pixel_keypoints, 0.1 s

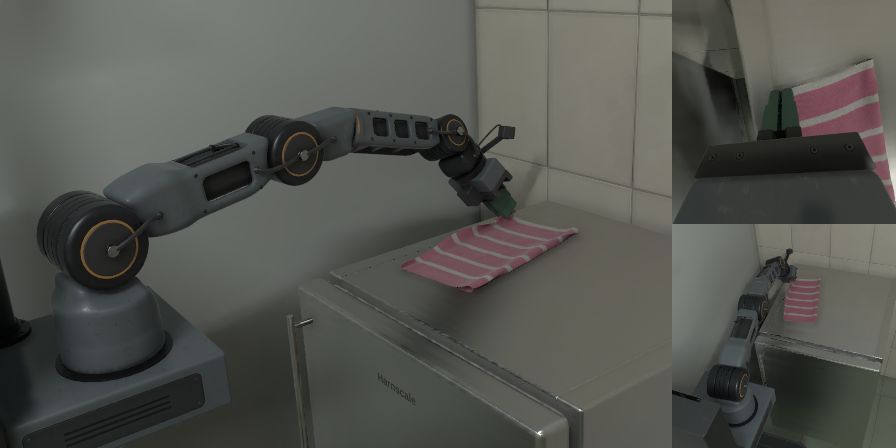R 311 -31 1504, 67 63 39, 51 -1 -86, 2. Camera 1385, -9 -94 -34

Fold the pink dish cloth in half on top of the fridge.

R627409500660473504672473497
